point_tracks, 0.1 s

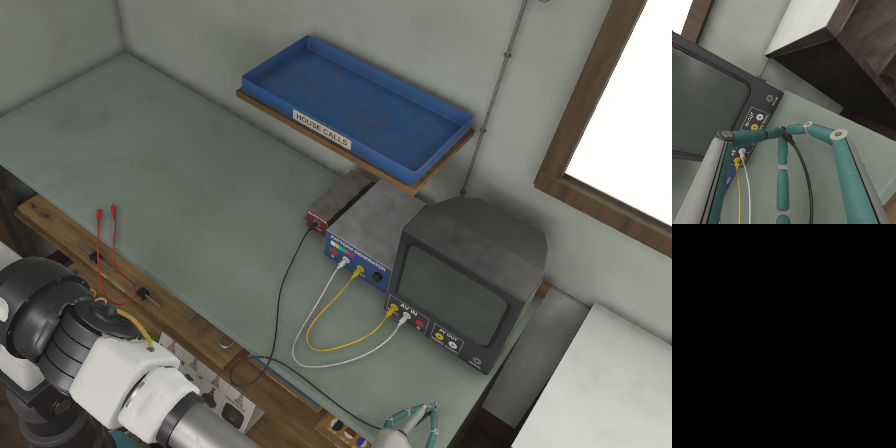R 196 392 1331, 57 -25 79, -32 82 48, 7, tips 0 -8 198, 11 4 199, -10 3 199. Base. Camera 1283, 8 -66 -74
0: (400.5, 439.0, 1.237)
1: (430.6, 405.2, 1.325)
2: (425.7, 413.8, 1.338)
3: (0.000, -0.008, 0.198)
4: (0.011, 0.004, 0.199)
5: (-0.010, 0.003, 0.199)
base: (0.000, 0.000, 0.000)

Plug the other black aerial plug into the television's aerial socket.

0: (408.4, 445.0, 1.238)
1: (436.3, 411.1, 1.328)
2: (432.7, 417.6, 1.338)
3: (0.000, -0.006, 0.197)
4: (0.002, 0.001, 0.196)
5: (-0.001, 0.001, 0.196)
